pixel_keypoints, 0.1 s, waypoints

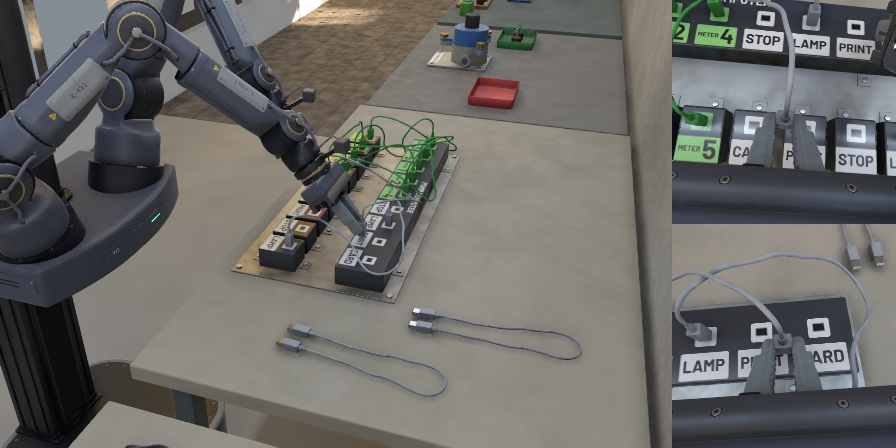R 41 2 1308, 62 76 19, -33 47 -82, 15. L -43 -107 1435, 55 80 26, -32 48 -81, 15. Base. Camera 754, 0 -86 -50

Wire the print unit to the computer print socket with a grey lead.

R497429510536497506533504516 L442379495473453499476447490 B500500500
